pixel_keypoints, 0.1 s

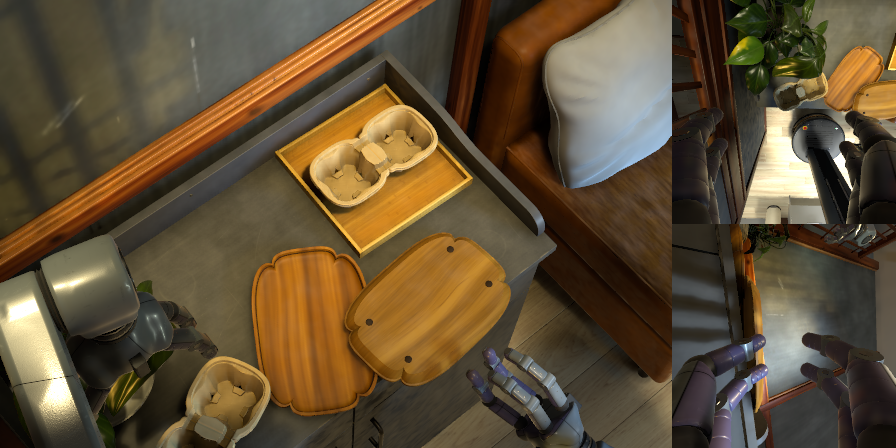R 242 220 1698, -70 -69 -21, 37 -9 -92, 45, tips 22 -32 176, 22 32 176, -22 32 176, -22 -32 176. L -234 182 1304, 0 47 88, 78 -55 29, 151, tips 22 88 176, 22 -88 176, -22 -88 176, -22 88 176. Camera 2431, 0 -47 -88

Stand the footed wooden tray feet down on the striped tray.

R695788508640702511661702512i500499500m500500500r500500500 L283672500
